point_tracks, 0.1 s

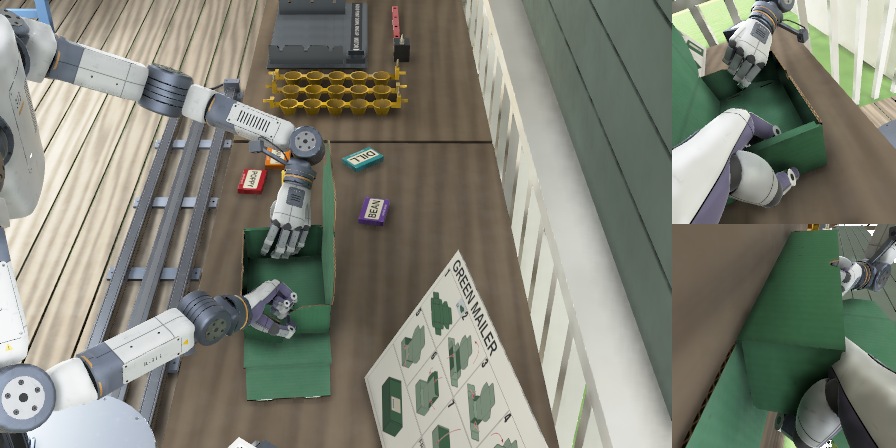R -71 183 1624, 79 46 40, 2 -67 74, 0, tips 12 35 107, 20 49 106, 7 45 62, -11 43 56, -22 42 51. L -135 49 1810, -36 82 44, -7 -50 87, 3, tips 18 -39 122, 25 -57 125, 4 -57 124, -13 -58 121, -26 -59 109. Base. Camera 1135, -1 -81 -59
0: (241.0, 294.9, 1.576)
1: (295.6, 327.3, 1.617)
2: (296.1, 319.1, 1.631)
3: (0.012, 0.035, 0.107)
4: (0.020, 0.049, 0.106)
5: (0.007, 0.045, 0.062)
6: (-0.011, 0.043, 0.056)
7: (-0.022, 0.042, 0.051)
10: (288.5, 197.8, 1.757)
11: (268.8, 244.2, 1.820)
12: (268.8, 250.0, 1.800)
13: (0.018, -0.039, 0.122)
14: (0.025, -0.057, 0.125)
15: (0.004, -0.057, 0.124)
16: (-0.013, -0.058, 0.121)
17: (-0.026, -0.059, 0.109)
base: (0.000, 0.000, 0.000)

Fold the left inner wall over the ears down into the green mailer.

0: (241.5, 299.5, 1.581)
1: (296.8, 330.8, 1.620)
2: (297.3, 322.5, 1.635)
3: (0.016, 0.047, 0.100)
4: (0.022, 0.039, 0.100)
7: (-0.021, 0.042, 0.052)
10: (290.3, 207.2, 1.769)
11: (266.8, 251.8, 1.829)
12: (267.0, 257.1, 1.812)
13: (0.019, -0.053, 0.116)
14: (0.022, -0.049, 0.122)
15: (0.004, -0.054, 0.122)
16: (-0.013, -0.057, 0.121)
17: (-0.027, -0.059, 0.109)
